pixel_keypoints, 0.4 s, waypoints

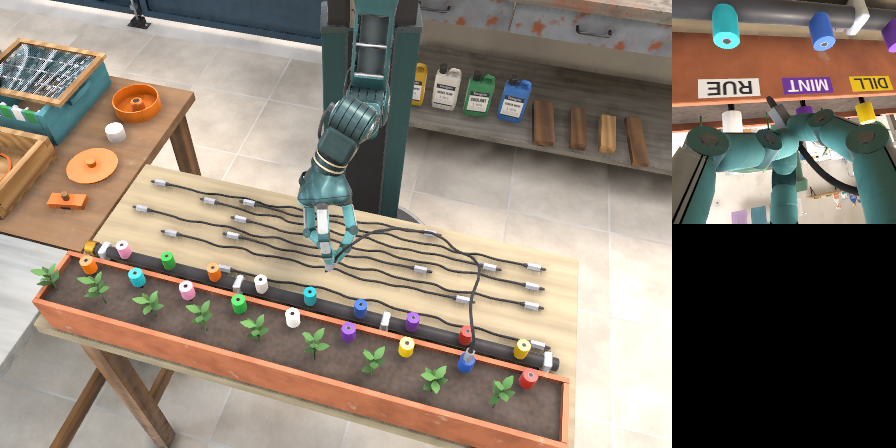R -11 56 1008, 8 99 13, 79 2 -62, 0, tips 0 2 142, 10 6 151, -10 6 151. Base. Camera 982, 0 -63 -78

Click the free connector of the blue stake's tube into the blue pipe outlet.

R500492520508587536532586492t500522481i457475447m543475447 B500500500
